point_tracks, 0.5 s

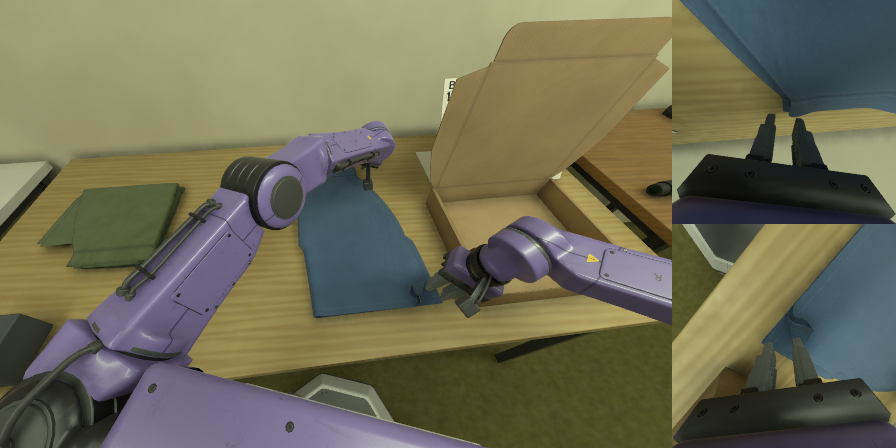R 220 137 527, -25 49 84, -84 -54 7, 26. L 69 -193 787, -11 -1 99, -98 -16 -11, 26. Base. Head 12 52. Camera 546, 0 -62 -79
0: (479.6, 268.6, 0.427)
1: (447.5, 293.3, 0.526)
2: (428.9, 281.4, 0.529)
10: (365.3, 152.1, 0.667)
11: (349.6, 160.9, 0.784)
12: (363.6, 163.7, 0.789)
base: (0.000, 0.000, 0.000)
head: (0.209, 0.907)

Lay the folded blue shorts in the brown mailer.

0: (485.8, 249.6, 0.394)
1: (459.0, 283.0, 0.489)
2: (436.7, 273.9, 0.494)
10: (366.5, 138.2, 0.624)
11: (351.9, 152.9, 0.742)
12: (366.9, 155.0, 0.744)
head: (0.207, 0.908)
